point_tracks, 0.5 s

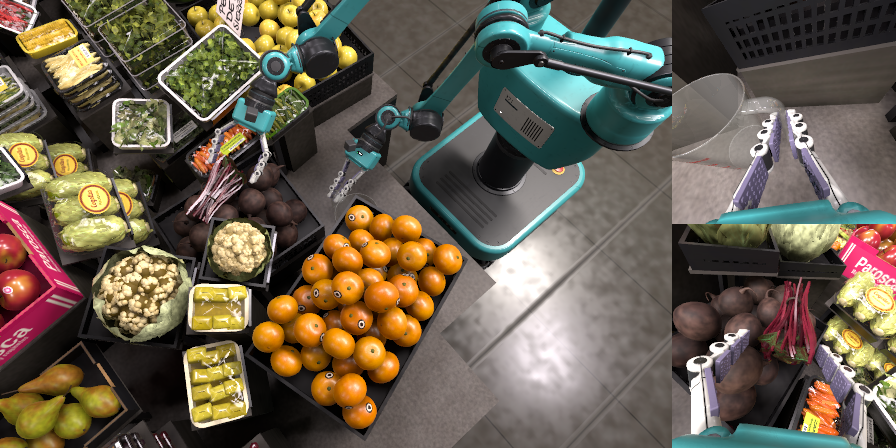R -244 -130 1059, -42 87 25, -90 -44 4, 96. L 0 -84 1263, -54 79 28, -75 -61 27, 10. Camera 1737, -3 -36 -93
0: (250.8, 121.0, 1.029)
1: (253.9, 178.8, 1.057)
2: (210.2, 157.4, 1.061)
10: (358.8, 158.1, 1.230)
11: (331.1, 190.2, 1.267)
12: (339.0, 196.5, 1.259)

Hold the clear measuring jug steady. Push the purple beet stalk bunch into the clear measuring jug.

0: (246.4, 122.0, 1.020)
1: (252.2, 179.5, 1.058)
2: (206.6, 159.6, 1.053)
10: (358.9, 158.3, 1.230)
11: (331.6, 190.7, 1.267)
12: (338.7, 196.3, 1.260)
